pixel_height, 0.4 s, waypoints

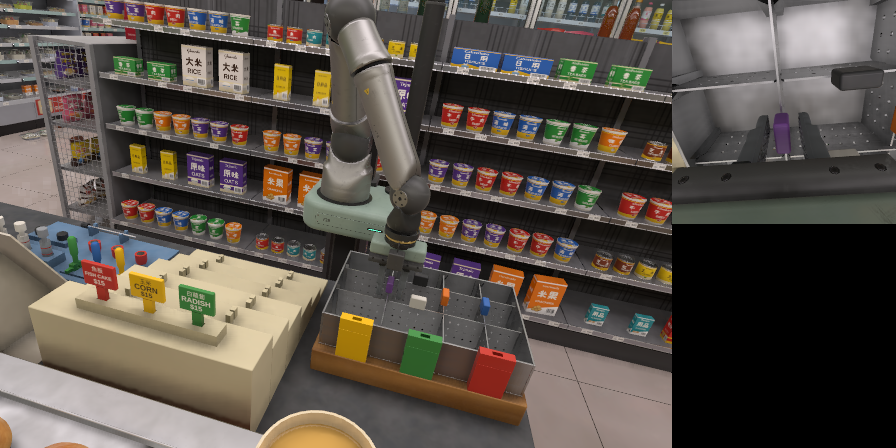R 173 495 725, 0 100 0, 97 0 -25, 32. Base. Camera 548, 5 43 90, 99 -11 0

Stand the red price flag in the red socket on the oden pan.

R390281076 B500500500
